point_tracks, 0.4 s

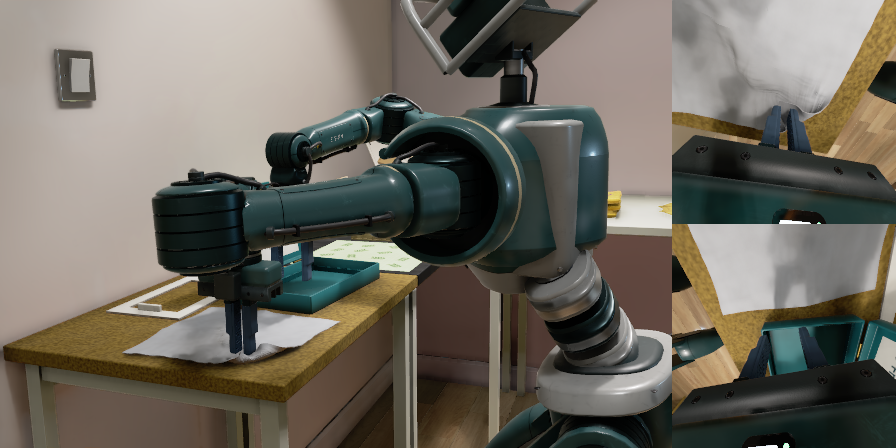R -74 83 1247, 2 99 17, -93 -4 36, 41. L -133 171 1033, 2 98 17, 93 5 -36, 11. Base. Camera 363, -3 -99 -17
0: (289.3, 202.3, 1.226)
1: (308.2, 272.5, 1.236)
2: (275.6, 270.3, 1.258)
10: (238.2, 261.2, 1.012)
11: (251.3, 344.6, 1.028)
12: (232.1, 342.3, 1.039)
base: (0.000, 0.000, 0.000)

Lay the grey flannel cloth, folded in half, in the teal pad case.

0: (274.8, 216.7, 1.212)
1: (294.0, 287.7, 1.222)
2: (261.4, 285.2, 1.244)
10: (213.4, 252.0, 1.010)
11: (237.1, 336.8, 1.019)
12: (199.0, 332.6, 1.041)
